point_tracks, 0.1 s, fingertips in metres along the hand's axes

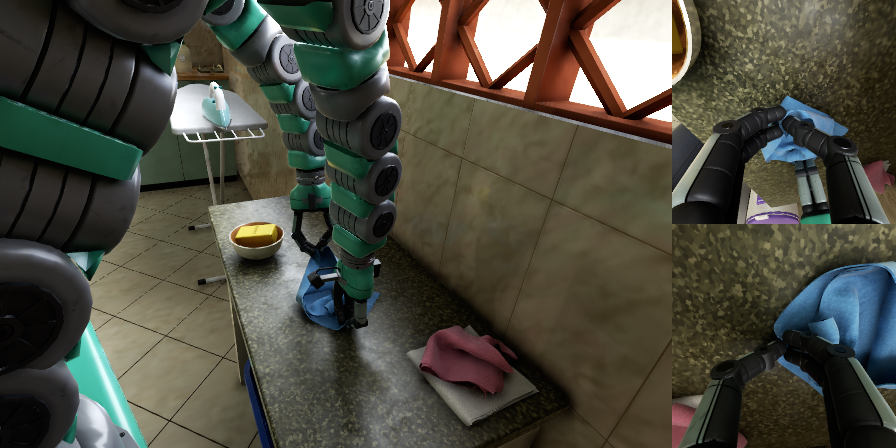R 25 183 705, -7 84 54, -37 -52 77, 0, tips 0 -6 142, 12 7 145, -12 7 145. L -46 52 816, 4 94 34, 100 -6 4, 0, tips 0 6 143, 12 -6 145, -12 -7 145. Camera 511, 4 -88 -48
0: (354.2, 270.4, 0.640)
1: (350.2, 323.1, 0.697)
2: (346.0, 315.5, 0.712)
3 thumb: (0.000, -0.006, 0.142)
4 index: (0.012, 0.007, 0.145)
5 middle: (-0.012, 0.007, 0.145)
10: (310.9, 194.0, 0.775)
11: (318.8, 246.5, 0.816)
12: (309.7, 247.1, 0.815)
13 thumb: (0.000, 0.006, 0.143)
14 index: (0.012, -0.006, 0.145)
15 middle: (-0.012, -0.007, 0.145)

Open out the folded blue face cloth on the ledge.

0: (354.3, 265.7, 0.635)
1: (350.3, 319.2, 0.692)
2: (346.5, 311.5, 0.708)
3 thumb: (0.000, -0.002, 0.141)
4 index: (0.012, 0.002, 0.143)
5 middle: (-0.012, 0.002, 0.143)
10: (310.9, 191.2, 0.772)
11: (318.8, 244.0, 0.813)
12: (309.7, 244.6, 0.812)
13 thumb: (0.000, 0.001, 0.141)
14 index: (0.012, -0.002, 0.143)
15 middle: (-0.012, -0.003, 0.143)
